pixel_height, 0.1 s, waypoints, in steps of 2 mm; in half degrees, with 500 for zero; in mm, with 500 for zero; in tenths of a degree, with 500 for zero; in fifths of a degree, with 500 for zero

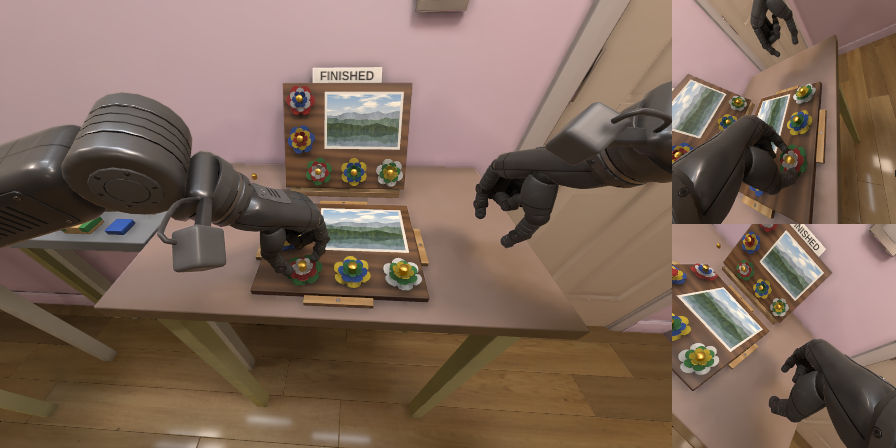R 217 231 243, 0 100 0, -19 0 98, 25, tips 15 19 124, 15 75 126, 6 43 74, -10 40 66, -21 39 60. L -55 280 220, 3 100 2, -85 3 -52, 16, tips 15 -25 124, 15 -69 125, 6 -43 74, -10 -40 66, -21 -39 59. Base. Head 3 26. Camera 1170, -1 68 73, 100 2 0

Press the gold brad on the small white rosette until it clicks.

R494223469500500500499t500500500i500500500m500500500r500500500l500500499 L302260444500498500501t500500500i500500500m500500500r500500500l500500500 B500500499 E501500
